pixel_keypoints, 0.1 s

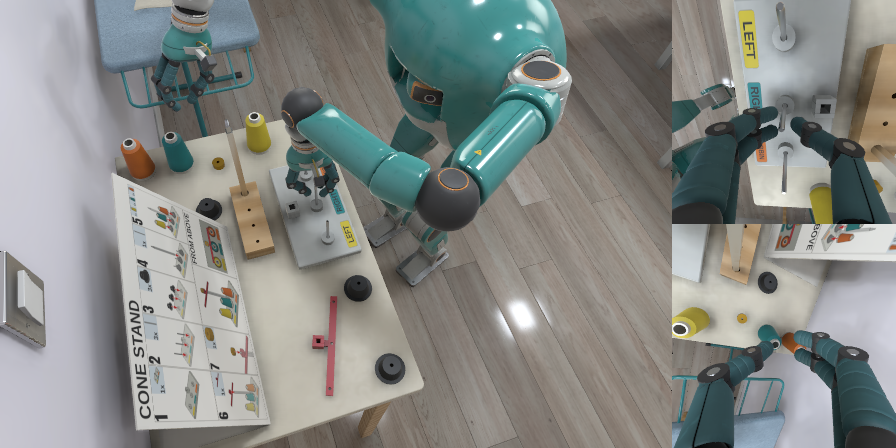R -289 -237 949, -28 68 67, -70 34 -63, 22, tips 0 -20 145, 12 19 146, -12 19 147. L -45 -74 1060, 5 52 85, -97 22 -8, 13, tips 0 16 145, 12 -15 147, -12 -14 146. Base. Camera 964, 2 -49 -87

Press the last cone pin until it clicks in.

R352224500358309502336316498t500500500i500500500m500500500 L473394507469451506487445506t500500500i500499500m500500500 B500500500
